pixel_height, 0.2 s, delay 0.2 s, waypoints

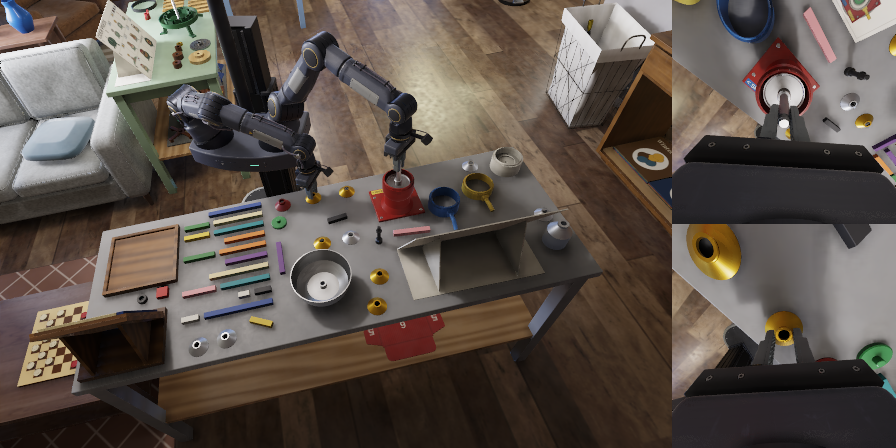R -181 1122 1036, 0 100 0, -40 0 -92, 26. L 128 955 982, 0 100 0, -62 0 -79, 15. Base. Camera 1151, -6 78 62, 100 8 0

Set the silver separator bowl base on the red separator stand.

R311192030500500500474 L398166191500501500485
